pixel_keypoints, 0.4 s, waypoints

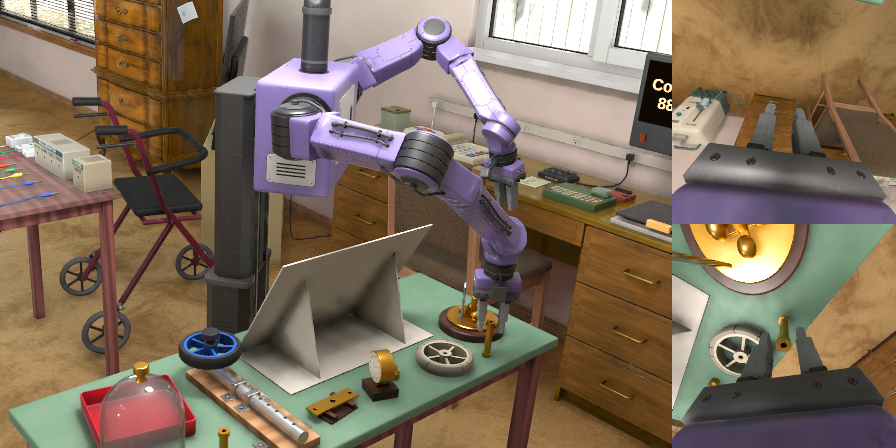R 339 221 1758, -6 93 36, 99 9 -5, 34. L 443 -57 2077, 18 83 52, -63 -31 71, 26. Base. Camera 884, 6 -93 -35

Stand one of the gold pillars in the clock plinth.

R660575500648648499657649500 L665406500 B500500500
